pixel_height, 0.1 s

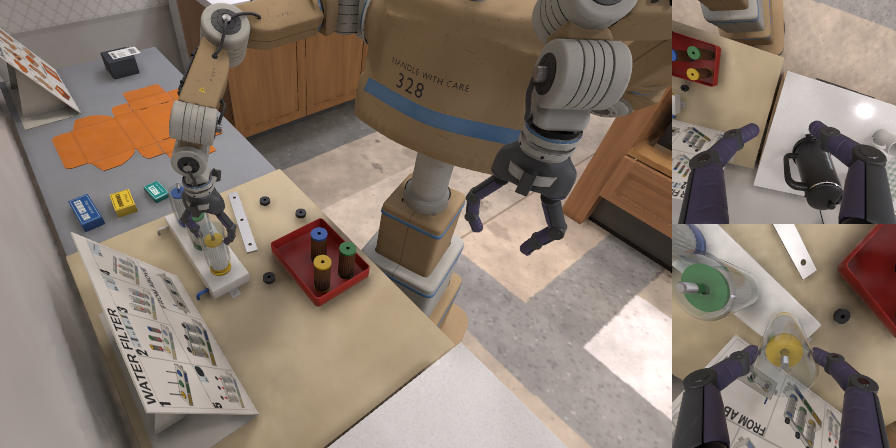R -260 735 652, 0 100 0, 97 0 -24, 52, tips 0 -34 146, 0 35 146. L 249 425 394, 0 100 0, 83 0 -56, 54, tips 0 35 146, 0 -35 147. Base. Camera 888, 3 72 69, 100 -4 0

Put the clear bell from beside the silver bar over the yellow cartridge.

R212236150500500500485t500523494i500466490 L502234463500500500501t500500500i500500500 B500500500
